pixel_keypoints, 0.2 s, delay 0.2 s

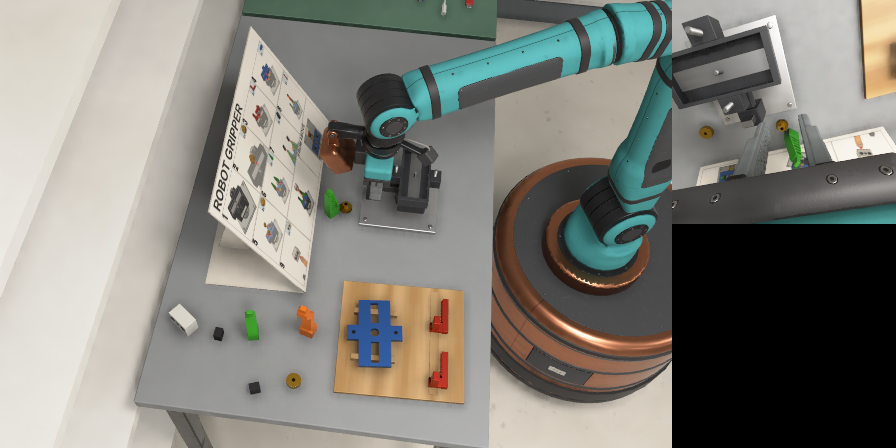R 77 -74 1379, -2 52 85, -14 84 -52, 34. Camera 2082, 2 -52 -85

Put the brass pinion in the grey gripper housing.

R514395543514433540510466540
